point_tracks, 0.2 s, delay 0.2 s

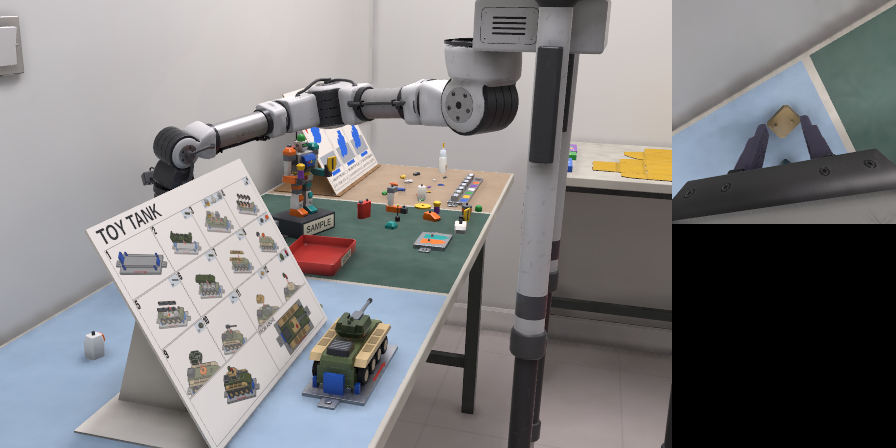R -327 65 1497, -18 91 39, 56 -23 79, 45. Base. Camera 520, 1 -96 -28
0: (170.2, 199.4, 1.451)
1: (151.5, 261.3, 1.472)
2: (176.7, 252.3, 1.523)
base: (0.000, 0.000, 0.000)

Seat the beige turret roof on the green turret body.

0: (170.1, 205.7, 1.455)
1: (151.4, 267.3, 1.476)
2: (176.5, 258.2, 1.528)
